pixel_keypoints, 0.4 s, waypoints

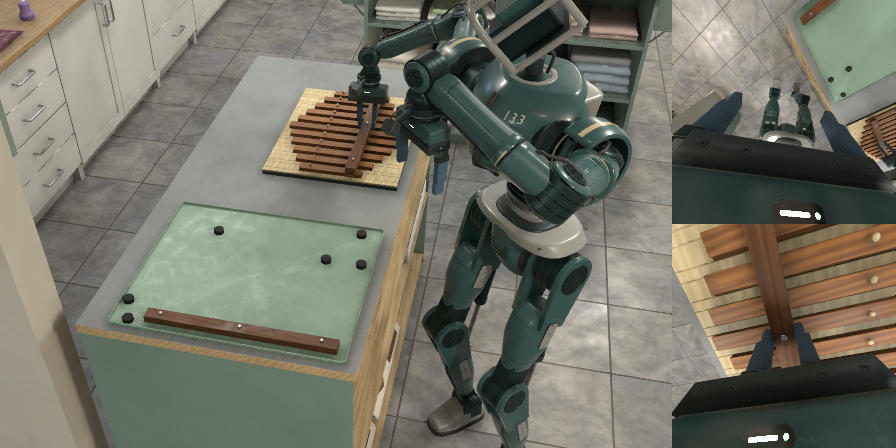R 92 -300 2333, -3 87 48, -97 -14 19, 30. L 157 -100 1468, 1 78 63, -49 -55 68, 110. Base. Camera 1297, -1 -78 -63

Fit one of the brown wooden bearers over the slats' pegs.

R531296503533354504526353501 L586338500 B500500500
